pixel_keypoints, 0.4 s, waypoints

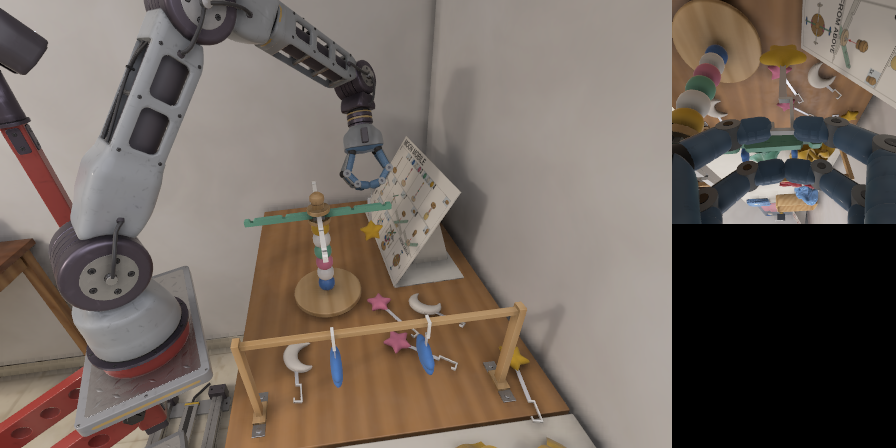R 79 -81 798, 14 99 6, 99 -14 2, 13, tips 18 -15 131, 18 14 131, -18 6 130, -18 -6 130. Base. Camera 1382, -8 -84 -53

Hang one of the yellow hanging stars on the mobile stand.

R487376512490453510498451510t500503498i500495498m500497499r500503499 B500500500
